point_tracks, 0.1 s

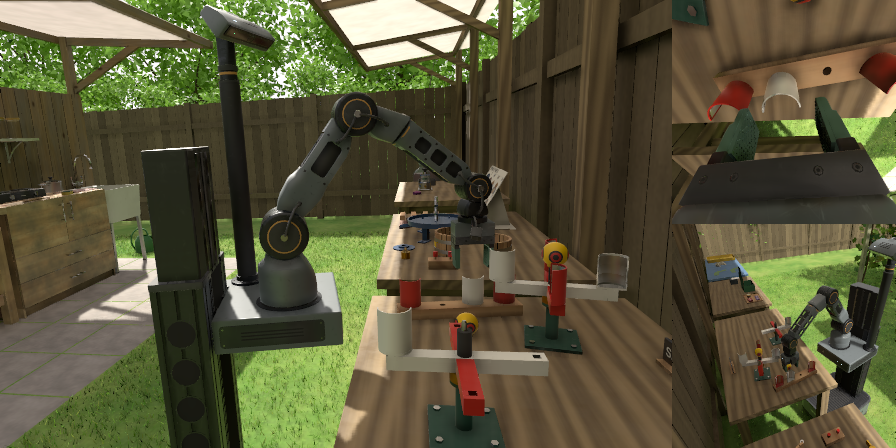R 341 94 1126, 5 98 19, -100 4 3, 66. Base. Camera 468, -5 -98 -19
0: (471.5, 213.4, 1.104)
1: (488.3, 259.9, 1.125)
2: (453.7, 261.2, 1.127)
base: (0.000, 0.000, 0.000)

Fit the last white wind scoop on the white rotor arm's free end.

0: (472.3, 218.9, 1.115)
1: (489.0, 264.7, 1.136)
2: (454.7, 266.0, 1.139)
